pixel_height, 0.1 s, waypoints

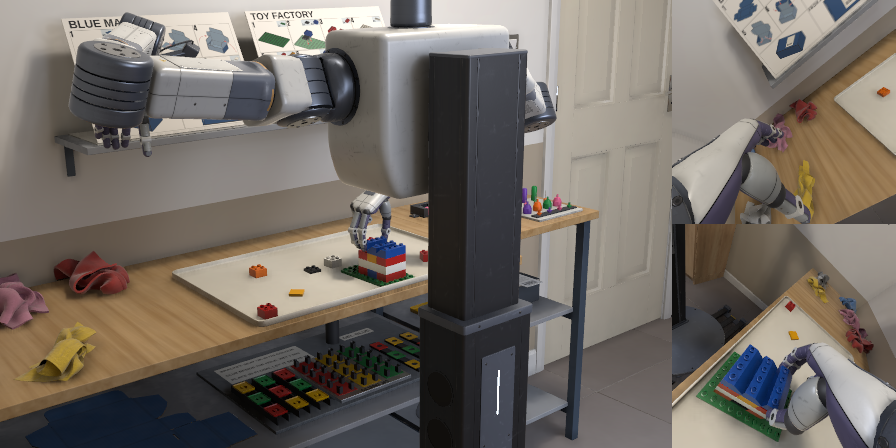R 74 569 1883, 0 100 0, -76 0 -64, 57, tips 15 13 124, 24 85 125, 6 85 125, -10 43 56, -22 42 51. L -375 261 1497, 0 100 0, 59 0 -81, 96, tips 15 12 123, 21 -106 124, 4 -106 125, -13 -107 122, -28 -104 102. Base. Camera 658, -1 27 96, 100 3 0

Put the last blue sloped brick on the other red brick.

R373240087501501501486t504541488i498477497m499477494r500499500l501500501 L133145397 B500500500
